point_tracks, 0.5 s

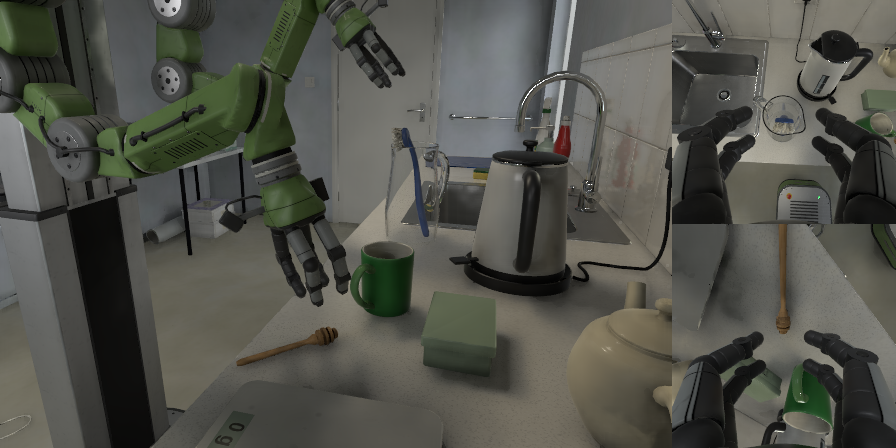R -22 82 604, 32 93 18, -41 -3 91, 43, tips 18 -29 147, 18 30 147, -18 30 147, -18 -30 147. L 110 -306 933, 61 79 5, -29 29 -91, 68, tips 18 42 147, 18 -42 147, -18 -42 146, -18 42 147. Camera 339, -1 -95 -30
0: (287.6, 200.1, 0.583)
1: (327.8, 288.3, 0.576)
2: (309.7, 281.0, 0.633)
3: (0.018, -0.029, 0.147)
4: (0.018, 0.030, 0.147)
5: (-0.018, 0.030, 0.147)
6: (-0.018, -0.030, 0.147)
10: (353.1, 27.3, 0.927)
11: (384.5, 74.4, 0.893)
12: (392.2, 74.9, 0.973)
13: (0.018, 0.042, 0.147)
14: (0.018, -0.042, 0.147)
15: (-0.018, -0.042, 0.146)
16: (-0.018, 0.042, 0.147)

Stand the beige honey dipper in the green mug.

0: (302.3, 239.5, 0.593)
1: (341.2, 326.2, 0.588)
2: (323.9, 316.5, 0.640)
3: (0.018, -0.027, 0.146)
4: (0.018, 0.027, 0.146)
5: (-0.018, 0.027, 0.146)
6: (-0.018, -0.027, 0.146)
10: (353.4, 27.4, 0.926)
11: (384.8, 74.5, 0.893)
12: (392.5, 75.0, 0.973)
15: (-0.018, -0.042, 0.147)
